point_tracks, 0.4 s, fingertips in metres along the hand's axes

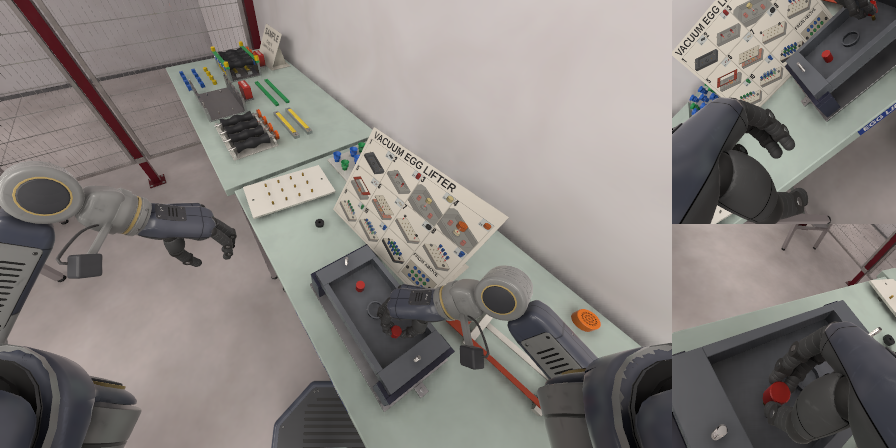R 129 226 543, -7 73 68, -92 -31 24, 14, tips 15 31 124, 23 60 126, 6 60 124, -10 43 56, -22 42 51. L -239 61 487, 0 61 79, -91 33 -26, 38, tips 15 -20 125, 24 -73 125, 6 -74 125, -10 -40 66, -21 -39 60. Base. Head 0 52. Camera 676, 0 -61 -79
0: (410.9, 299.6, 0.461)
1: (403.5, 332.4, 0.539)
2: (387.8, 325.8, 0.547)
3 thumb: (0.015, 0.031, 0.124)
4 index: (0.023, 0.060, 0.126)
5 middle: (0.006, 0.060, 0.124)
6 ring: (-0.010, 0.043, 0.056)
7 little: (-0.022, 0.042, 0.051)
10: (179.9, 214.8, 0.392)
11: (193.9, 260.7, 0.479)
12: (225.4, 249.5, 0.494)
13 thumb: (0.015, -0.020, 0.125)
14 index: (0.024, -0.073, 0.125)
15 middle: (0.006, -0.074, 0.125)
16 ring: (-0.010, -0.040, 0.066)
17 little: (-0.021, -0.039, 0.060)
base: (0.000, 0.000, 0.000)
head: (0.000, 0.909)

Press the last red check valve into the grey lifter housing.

0: (409.9, 301.3, 0.468)
1: (399.5, 332.1, 0.547)
2: (390.5, 328.2, 0.552)
3 thumb: (0.017, 0.044, 0.121)
4 index: (0.022, 0.050, 0.122)
5 middle: (0.006, 0.055, 0.122)
6 ring: (-0.011, 0.043, 0.056)
10: (179.7, 214.9, 0.391)
11: (193.6, 260.9, 0.478)
12: (225.4, 249.6, 0.494)
14 index: (0.024, -0.074, 0.125)
15 middle: (0.006, -0.073, 0.125)
16 ring: (-0.010, -0.040, 0.065)
17 little: (-0.022, -0.040, 0.059)
head: (-0.001, 0.907)
